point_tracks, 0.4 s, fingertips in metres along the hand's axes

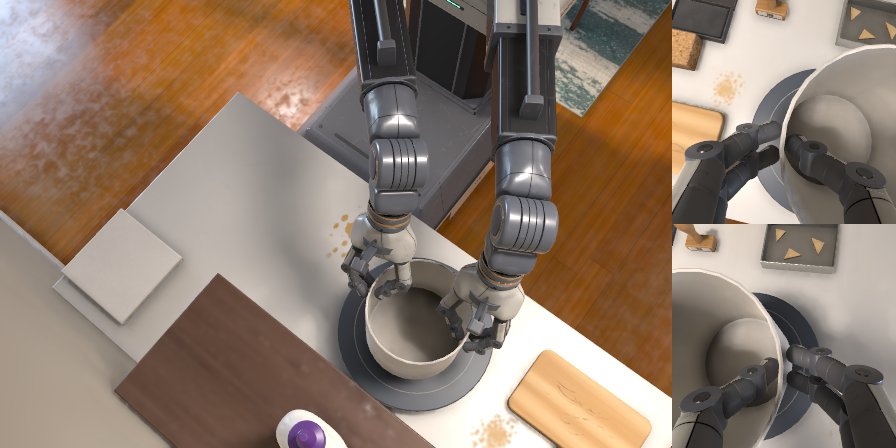R 57 96 1055, -9 70 71, -88 -39 27, 3, tips 0 -11 145, 12 10 146, -12 9 145. L 188 162 1023, -15 66 74, -88 -43 21, 3, tips 0 10 145, 12 -10 146, -12 -10 146. Camera 1177, -5 -35 -94
0: (384.0, 231.6, 0.970)
1: (380.0, 290.1, 1.052)
2: (365.9, 283.6, 1.058)
3 thumb: (0.000, -0.011, 0.145)
4 index: (0.012, 0.010, 0.146)
5 middle: (-0.012, 0.009, 0.145)
10: (490.2, 285.2, 0.934)
11: (457.4, 330.9, 1.025)
12: (471.8, 338.1, 1.020)
13 thumb: (0.000, 0.010, 0.145)
14 index: (0.012, -0.010, 0.146)
15 middle: (-0.012, -0.010, 0.146)

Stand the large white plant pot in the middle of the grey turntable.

0: (383.9, 226.7, 0.954)
1: (395.9, 293.8, 1.029)
2: (350.0, 272.7, 1.049)
3 thumb: (0.000, -0.037, 0.146)
4 index: (0.012, 0.036, 0.147)
5 middle: (-0.012, 0.035, 0.146)
10: (492.3, 282.3, 0.920)
11: (442.3, 320.6, 1.016)
12: (490.3, 344.7, 1.001)
13 thumb: (0.000, 0.036, 0.146)
14 index: (0.012, -0.036, 0.147)
15 middle: (-0.012, -0.035, 0.147)
